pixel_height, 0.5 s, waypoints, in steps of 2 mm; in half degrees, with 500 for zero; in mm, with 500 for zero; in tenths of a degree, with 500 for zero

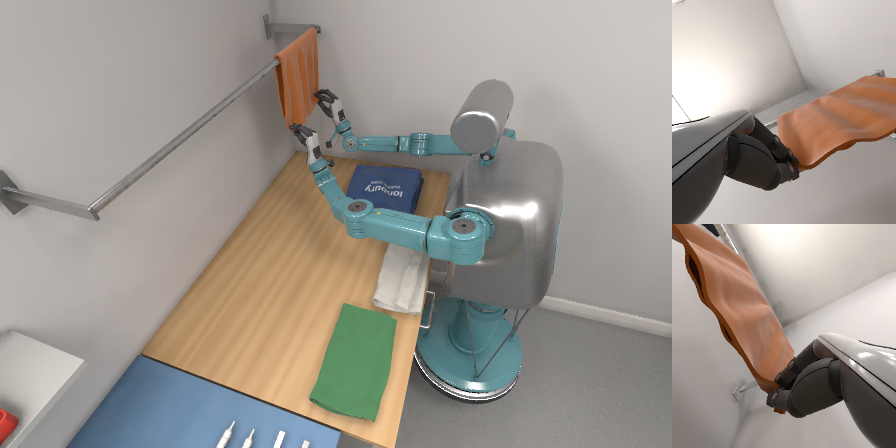R -106 584 1326, -73 -38 57, 30 -93 -23, 0, tips 16 36 125, 21 50 126, 5 50 125. L -181 596 1108, -72 -37 58, -29 93 23, 0, tips 15 -40 124, 22 -50 125, 5 -48 124. Base. Camera 1730, -4 69 72, 100 6 0

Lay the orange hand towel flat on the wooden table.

R317095573t504539479i496474486m500488493 Lt505462478i496526485m500511493 B458534515
